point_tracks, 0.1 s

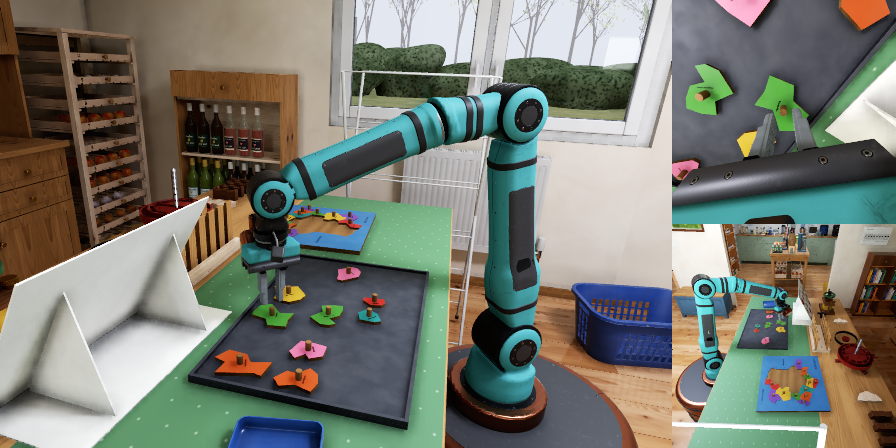R -136 153 943, -3 94 34, -87 14 -47, 24. Camera 527, 4 -94 -33
0: (269.8, 242.7, 0.902)
1: (280.3, 292.8, 0.953)
2: (260.7, 297.3, 0.932)

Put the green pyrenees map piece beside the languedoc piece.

0: (269.9, 242.5, 0.903)
1: (280.4, 292.6, 0.954)
2: (260.8, 297.1, 0.933)
